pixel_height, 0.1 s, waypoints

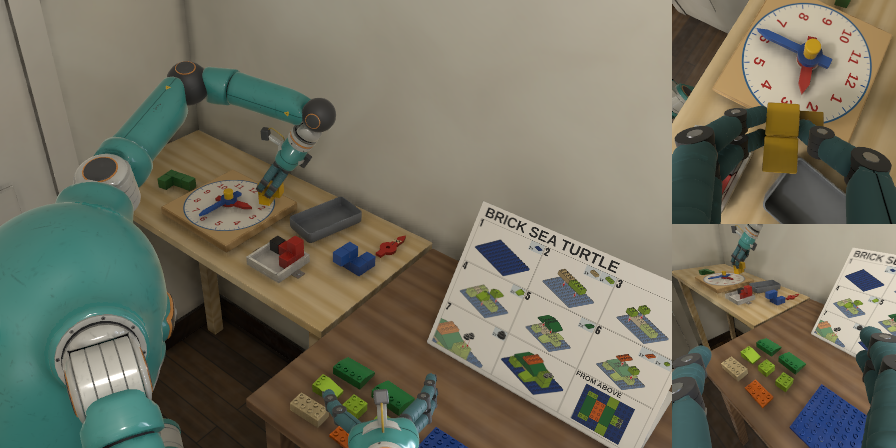R 69 787 681, 3 28 96, 99 -13 1, 126, tips 0 -75 146, 12 74 147, -12 74 147. L -149 881 1378, -50 85 17, 30 -1 96, 21, tips 0 18 145, 12 -20 146, -12 -20 146. Base. Camera 1013, 0 58 81, 100 -1 0

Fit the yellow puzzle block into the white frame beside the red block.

R380392225 L270186132499489500486t500473487i500524490m500524490 B500500500
